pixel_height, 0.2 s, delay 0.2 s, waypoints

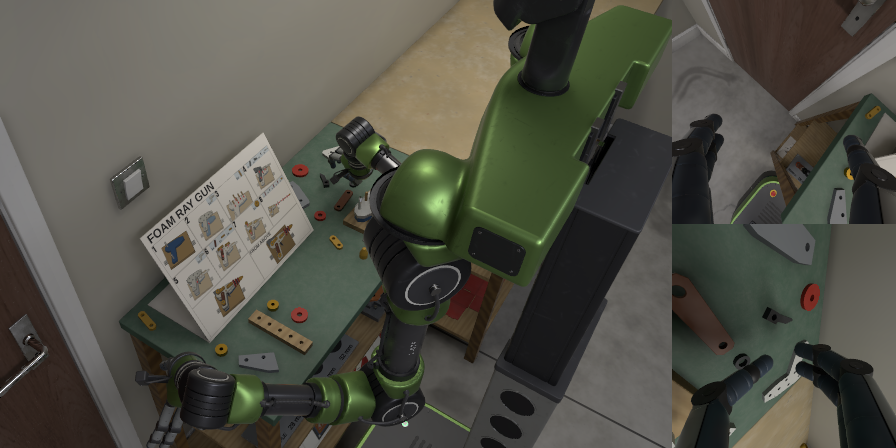R 53 1212 1341, -31 71 63, -62 -65 43, 23, tips 0 -20 145, 12 20 147, -12 20 147. L -283 1102 573, -49 87 8, -7 -13 99, 126, tips 0 75 145, 12 -74 147, -12 -74 147. Base. Camera 1281, 2 73 68, 100 -3 0

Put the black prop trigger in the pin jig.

R327167052483419453499t500500500i500500499m500500500 L161402180i500500500 B500500500
